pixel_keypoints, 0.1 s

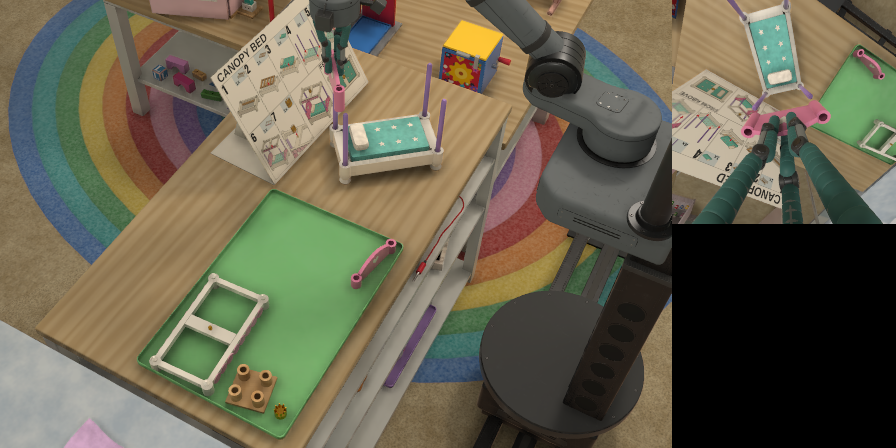R -1 -334 1787, 1 63 78, 65 58 -48, 14. Base. Camera 1496, -1 -62 -78

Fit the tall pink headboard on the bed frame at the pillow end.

R502192507499260503506266506 B500500500
